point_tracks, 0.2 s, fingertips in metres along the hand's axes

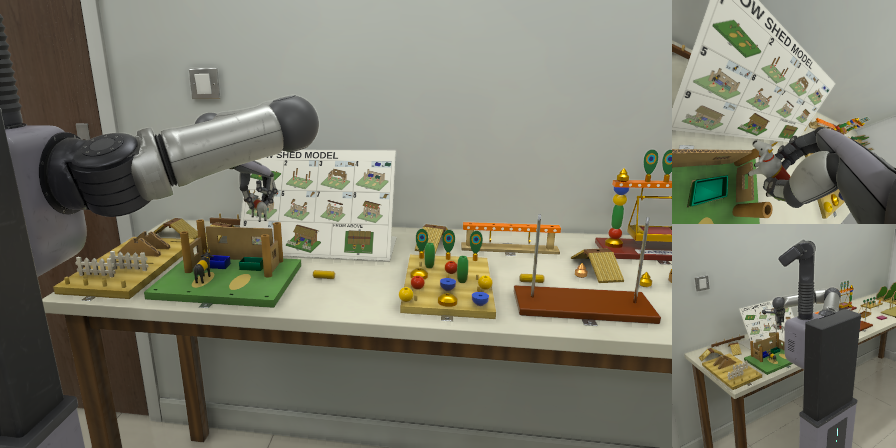R -175 -48 1235, 3 95 32, 84 -19 50, 17, tips 12 23 104, 20 53 105, 5 53 105, -8 36 49. Base. Camera 1296, -3 -95 -32
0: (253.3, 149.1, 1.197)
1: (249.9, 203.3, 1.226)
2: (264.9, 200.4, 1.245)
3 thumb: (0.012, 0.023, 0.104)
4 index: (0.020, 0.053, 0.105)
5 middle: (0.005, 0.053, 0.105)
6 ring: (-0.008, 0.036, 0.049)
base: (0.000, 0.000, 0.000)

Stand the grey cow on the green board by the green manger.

0: (247.9, 151.1, 1.182)
1: (247.3, 205.1, 1.216)
2: (257.0, 203.8, 1.223)
3 thumb: (0.013, 0.029, 0.103)
4 index: (0.019, 0.050, 0.104)
5 middle: (0.005, 0.049, 0.104)
